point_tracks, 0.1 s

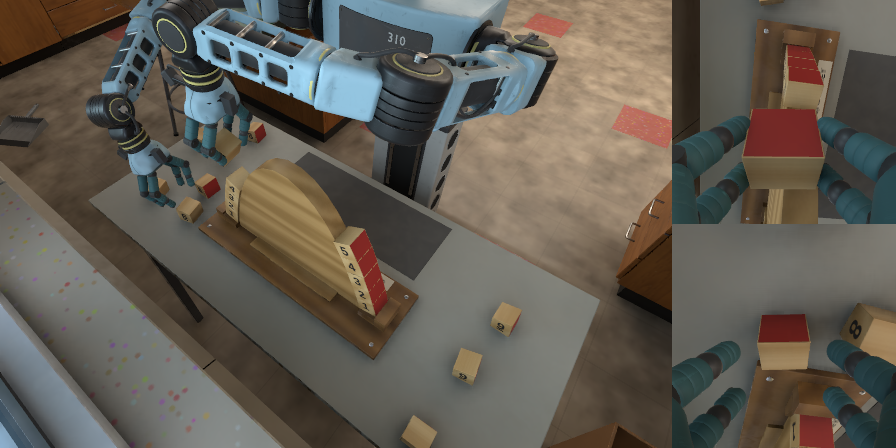R -383 -78 924, 31 68 67, 40 -73 55, 56, tips 18 -36 131, 19 36 131, -19 36 131, -19 -36 131. L -201 -142 697, -2 56 83, 51 -70 49, 40, tips 18 28 131, 19 -28 131, -19 -28 131, -19 28 131. Base. Camera 1520, -1 -61 -79
0: (142.0, 150.0, 0.843)
1: (164.0, 201.6, 0.903)
2: (184.0, 179.7, 0.945)
3: (0.018, -0.036, 0.131)
4: (0.019, 0.036, 0.131)
5: (-0.019, 0.036, 0.131)
6: (-0.019, -0.036, 0.131)
10: (206.4, 87.2, 0.598)
11: (233.9, 134.1, 0.712)
12: (212.0, 154.3, 0.682)
13: (0.018, 0.028, 0.131)
14: (0.019, -0.028, 0.131)
15: (-0.019, -0.028, 0.131)
16: (-0.019, 0.028, 0.131)
base: (0.000, 0.000, 0.000)

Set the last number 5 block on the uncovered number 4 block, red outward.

0: (142.0, 150.2, 0.843)
1: (164.1, 201.8, 0.902)
2: (184.1, 179.9, 0.944)
10: (223.7, 106.2, 0.657)
11: (243.0, 150.3, 0.766)
12: (226.0, 162.9, 0.745)
13: (0.018, 0.019, 0.129)
14: (0.019, -0.014, 0.128)
15: (-0.019, -0.014, 0.128)
16: (-0.019, 0.014, 0.127)
